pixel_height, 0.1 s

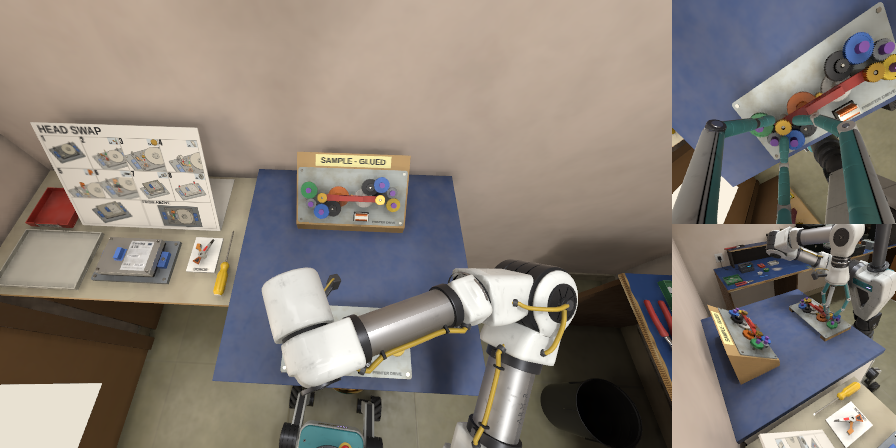R -52 668 86, 0 100 0, 41 0 -91, 31, tips 0 -22 199, 18 11 199, -19 11 199. Base. Camera 739, 0 88 47, 100 0 0

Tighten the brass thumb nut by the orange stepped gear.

R312334071500432500499t500500500i500500500m500500500 B500500500
